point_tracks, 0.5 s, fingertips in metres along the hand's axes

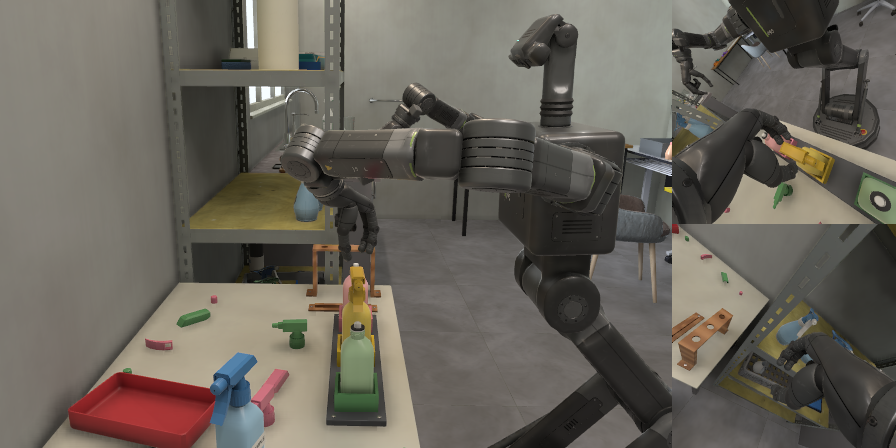R 121 -152 1564, -1 97 26, -100 -2 3, 31, tips 15 24 124, 24 69 126, 6 70 125, -10 40 66, -21 39 59. L 39 48 1028, 4 95 30, -63 25 -74, 37, tips 14 -21 124, 24 -73 126, 7 -73 126, -10 -40 64, -21 -39 58. Base. Camera 564, 0 -97 -26
0: (379.3, 125.6, 1.533)
1: (387.0, 168.9, 1.563)
2: (368.9, 168.7, 1.565)
3 thumb: (0.015, 0.024, 0.124)
4 index: (0.024, 0.069, 0.126)
5 middle: (0.006, 0.070, 0.125)
6 ring: (-0.010, 0.040, 0.066)
7 little: (-0.021, 0.039, 0.059)
10: (354.1, 185.5, 0.993)
11: (346.4, 253.4, 1.007)
12: (365.0, 244.5, 1.049)
13 thumb: (0.014, -0.021, 0.124)
14 index: (0.024, -0.073, 0.126)
15 middle: (0.007, -0.073, 0.126)
16 ring: (-0.010, -0.040, 0.064)
17 little: (-0.021, -0.039, 0.058)
base: (0.000, 0.000, 0.000)

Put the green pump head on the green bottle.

0: (379.6, 125.5, 1.533)
1: (387.3, 168.8, 1.563)
2: (369.2, 168.5, 1.564)
10: (357.0, 180.0, 0.950)
11: (361.8, 251.8, 0.958)
12: (349.8, 241.6, 1.010)
13 thumb: (0.014, -0.020, 0.124)
14 index: (0.024, -0.072, 0.126)
15 middle: (0.007, -0.072, 0.126)
16 ring: (-0.010, -0.040, 0.066)
17 little: (-0.021, -0.039, 0.060)
